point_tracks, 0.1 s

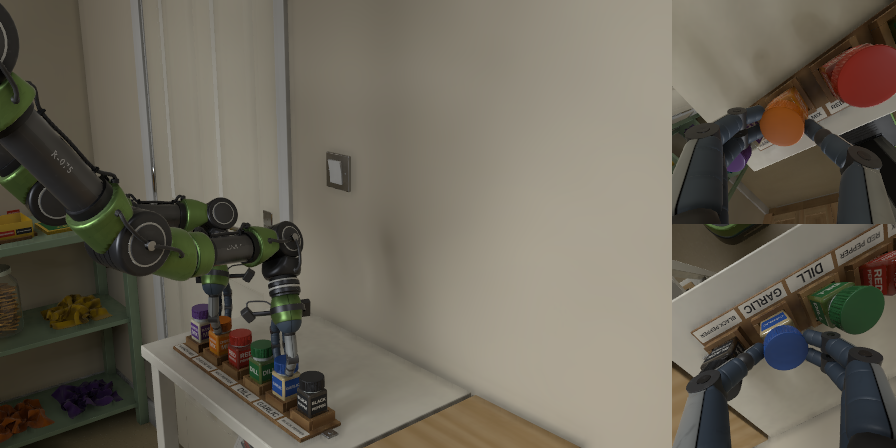R -98 269 1434, -3 90 42, -28 -42 87, 39, tips 0 -28 144, 12 28 146, -12 29 146. L -257 216 1627, 3 90 43, -5 43 -90, 39, tips 0 28 145, 12 -29 146, -12 -28 146. Base. Camera 1596, -1 -96 -27
0: (285.2, 307.8, 1.383)
1: (288.6, 369.1, 1.408)
2: (281.9, 351.6, 1.460)
3: (0.000, -0.028, 0.144)
4: (0.012, 0.028, 0.146)
5: (-0.012, 0.029, 0.146)
10: (214.0, 273.2, 1.576)
11: (216.6, 327.9, 1.600)
12: (221.7, 313.2, 1.654)
13: (0.000, 0.028, 0.145)
14: (0.012, -0.029, 0.146)
15: (-0.012, -0.028, 0.146)
base: (0.000, 0.000, 0.000)

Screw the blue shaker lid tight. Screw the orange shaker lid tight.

0: (278.8, 308.5, 1.385)
1: (280.2, 367.8, 1.415)
2: (289.1, 354.8, 1.453)
3: (0.000, -0.013, 0.141)
4: (0.012, 0.018, 0.143)
5: (-0.012, 0.017, 0.144)
10: (209.3, 272.6, 1.582)
11: (211.5, 325.4, 1.612)
12: (226.1, 316.1, 1.643)
13: (0.000, 0.015, 0.141)
14: (0.012, -0.016, 0.143)
15: (-0.012, -0.017, 0.143)
